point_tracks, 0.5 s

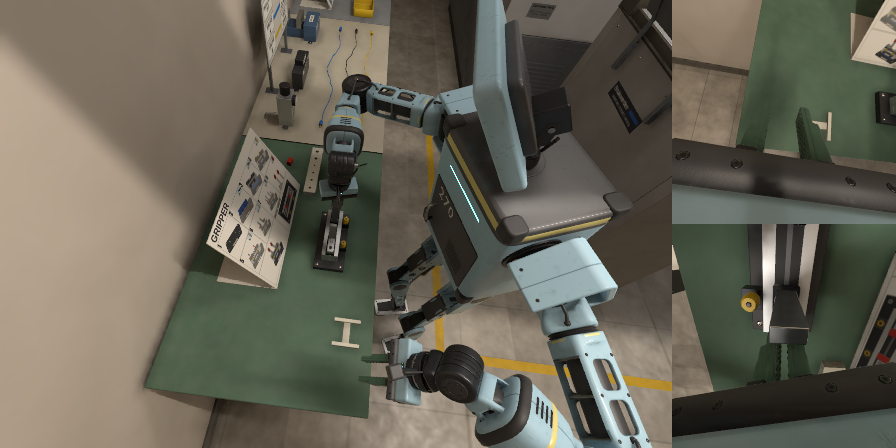R 1 -57 1068, -6 52 85, -98 12 -14, 9. L 66 312 693, -71 27 66, 17 -83 53, 30. Base. Camera 984, 6 -53 -85
0: (337.8, 183.1, 0.965)
1: (339.5, 205.2, 1.070)
2: (330.9, 206.2, 1.066)
10: (414.3, 370.1, 0.614)
11: (367.3, 356.2, 0.706)
12: (364.4, 380.9, 0.680)
base: (0.000, 0.000, 0.000)

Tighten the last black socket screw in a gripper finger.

0: (337.9, 183.5, 0.965)
1: (337.1, 208.0, 1.064)
2: (333.4, 203.9, 1.071)
10: (414.1, 370.3, 0.614)
11: (367.2, 356.3, 0.706)
12: (364.3, 381.0, 0.680)
